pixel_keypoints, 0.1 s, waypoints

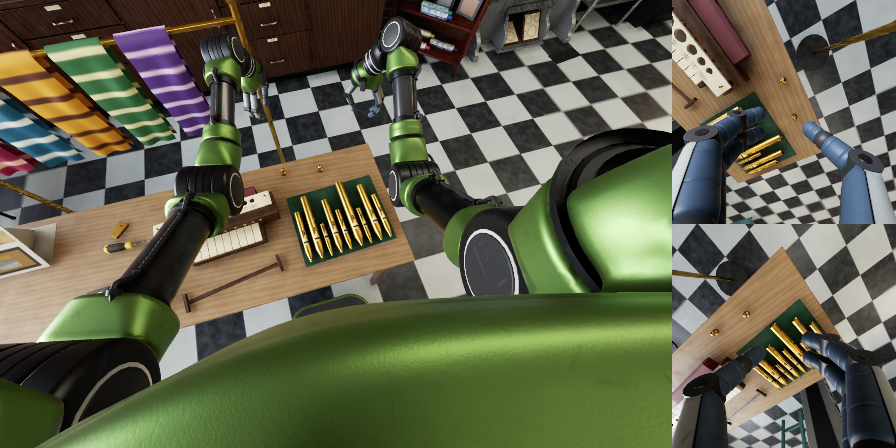R 86 -370 822, 0 38 93, 96 27 -11, 39, tips 0 -29 145, 12 27 147, -12 27 147. L -239 -374 827, 0 37 93, 29 -89 36, 40, tips 0 29 146, 12 -28 147, -12 -28 147. Base. Head -16 68. Camera 1011, 0 -37 -93

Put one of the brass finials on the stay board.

R529290539518335534533340535t500500500i500501500m500501500 L417289539431328531425345536t500500500i500501500m500501500 B500500500
